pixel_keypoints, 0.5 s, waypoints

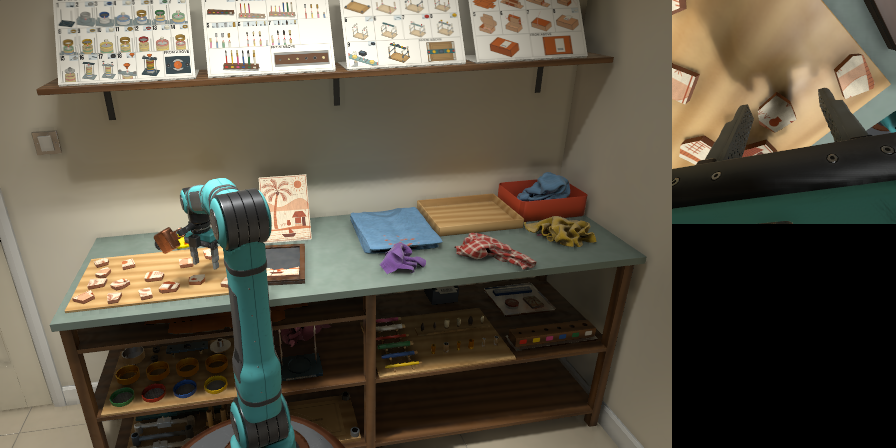R -427 127 1758, 3 91 42, 89 16 -42, 72. Base. Camera 905, -3 -91 -42

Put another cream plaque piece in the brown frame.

R312513504304563491332560517 B500500500
